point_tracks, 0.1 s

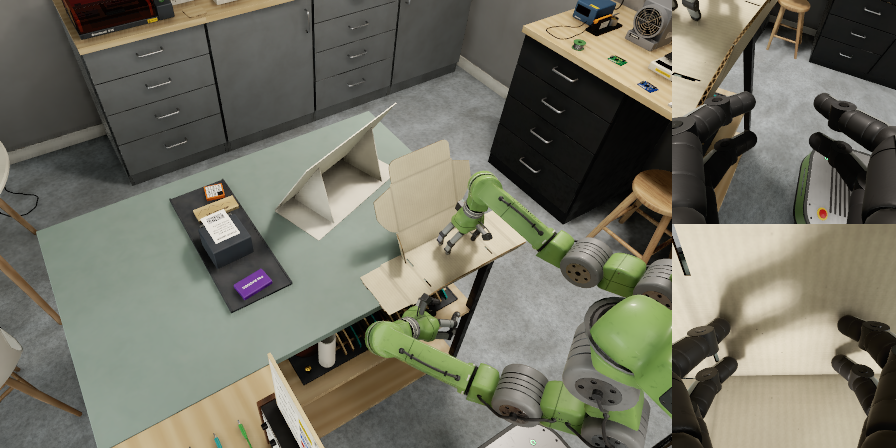R 370 48 1563, -9 57 82, -85 39 -37, 84, tips 19 -50 147, 18 50 146, -18 50 147, -18 -50 147. L 285 240 1358, 69 -10 72, 68 42 -60, 45, tips 19 31 147, 18 -30 146, -18 -31 147, -18 30 146. Base. Camera 2075, 1 -67 -75
0: (468.6, 215.9, 1.465)
1: (469.4, 232.0, 1.582)
2: (443.4, 245.6, 1.544)
3: (0.019, -0.050, 0.147)
4: (0.018, 0.050, 0.146)
5: (-0.018, 0.050, 0.147)
6: (-0.018, -0.050, 0.147)
10: (416.7, 324.4, 1.272)
11: (452.9, 320.2, 1.338)
12: (433.0, 307.2, 1.377)
13: (0.019, 0.031, 0.147)
14: (0.018, -0.030, 0.146)
15: (-0.018, -0.031, 0.147)
16: (-0.018, 0.030, 0.146)
base: (0.000, 0.000, 0.000)

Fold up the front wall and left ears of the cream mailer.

0: (467.8, 221.5, 1.479)
1: (470.3, 236.2, 1.598)
2: (441.6, 251.4, 1.557)
3: (0.018, -0.051, 0.147)
4: (0.018, 0.060, 0.147)
10: (416.1, 324.1, 1.274)
11: (452.5, 319.9, 1.340)
12: (432.6, 307.0, 1.379)
13: (0.019, 0.030, 0.147)
14: (0.018, -0.030, 0.147)
16: (-0.018, 0.031, 0.147)
